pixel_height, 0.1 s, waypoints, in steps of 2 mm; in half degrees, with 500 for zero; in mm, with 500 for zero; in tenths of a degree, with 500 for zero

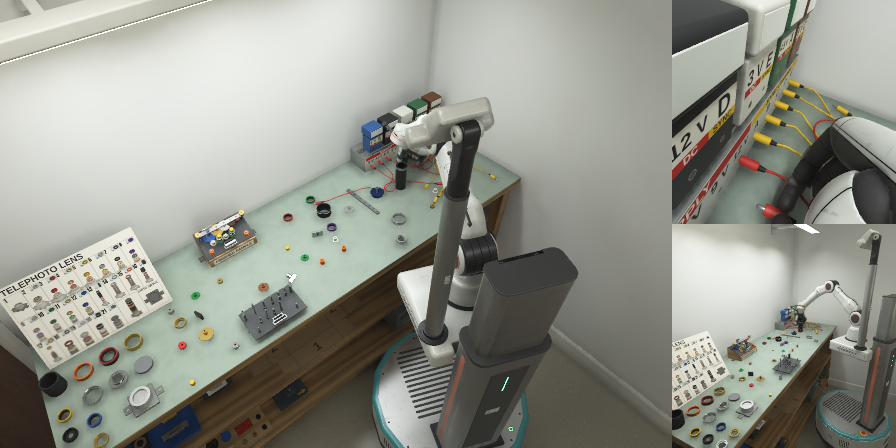R 230 1266 1600, -23 95 22, 80 6 59, 0, tips 25 50 155, 26 76 157, 9 64 89, -14 62 79, -31 59 72. Base. Camera 2110, -5 72 69, 100 7 0

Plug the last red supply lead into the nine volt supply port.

R404161418500500501500t501508496i502493496m500499500r500500500l501500501 B500500500
